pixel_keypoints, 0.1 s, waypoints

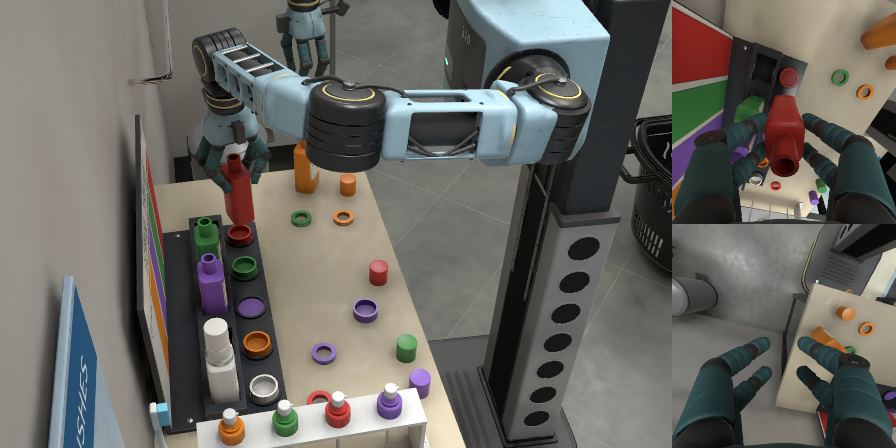R -60 -300 1542, 0 75 66, 44 59 -67, 28, tips 19 -22 131, 19 22 131, -19 22 131, -19 -22 131. L -165 -80 1304, 1 76 65, 88 -32 36, 31, tips 19 24 130, 19 -23 130, -19 -23 131, -19 24 131. Base. Camera 1789, 0 -75 -66

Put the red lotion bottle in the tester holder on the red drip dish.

R467183500464261499473276501t500501499i500500500m500500500r500499500 L361332528379420523359426530t500484495i500525489m500526489r500473489 B500500500
